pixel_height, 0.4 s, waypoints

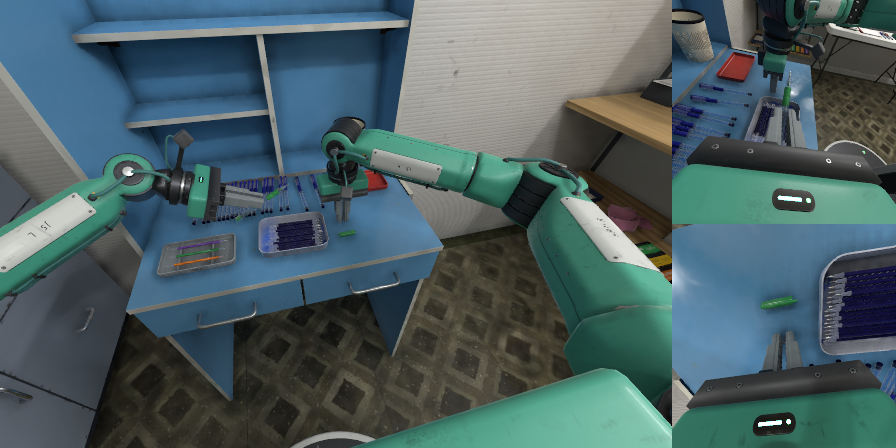R 17 480 519, 1 100 0, -97 1 -24, 7. L -162 363 440, 88 42 24, 26 0 -97, 8. Base. Camera 498, 0 70 71, 100 0 0

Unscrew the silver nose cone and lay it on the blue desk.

R341217013500500500493 L257199135488500547493 B500500500
